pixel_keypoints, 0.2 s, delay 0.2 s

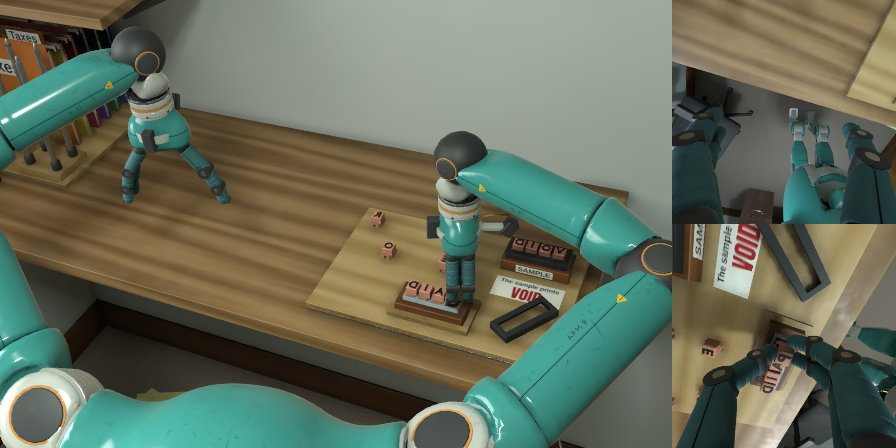R 184 95 1291, 7 79 61, -4 62 -79, 11, tips 0 -15 146, 12 12 146, -12 14 147. L -243 -48 1289, 9 77 64, 98 6 -21, 126, tips 0 75 145, 12 -74 147, -12 -74 147. Camera 1867, -9 -77 -64

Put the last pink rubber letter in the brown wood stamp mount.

R621508505619594502621607509t500504499i500500500m500496498 L322351499385454499295447499
